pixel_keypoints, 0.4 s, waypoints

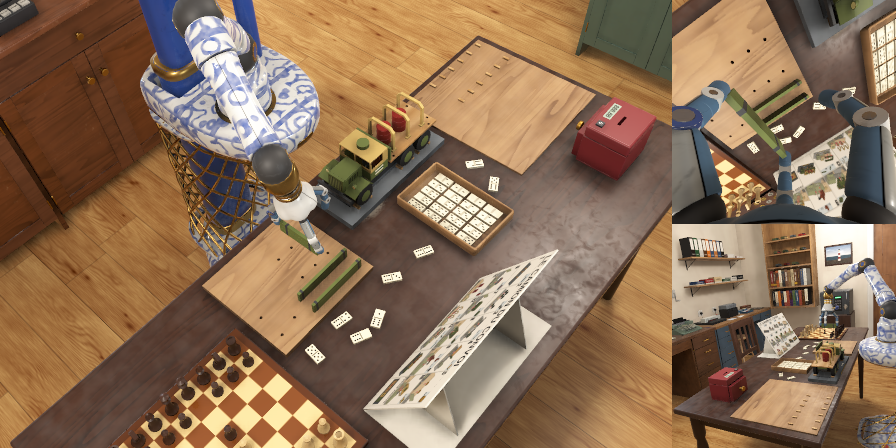R -59 -3 1495, 23 43 87, 96 7 -29, 113, tips 0 -73 146, 45 26 148, -59 36 146. Base. Camera 1398, -6 -59 -80

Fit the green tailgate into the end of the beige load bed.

R489391536477428533529432535t501506502i504503500m505492501 B500500500
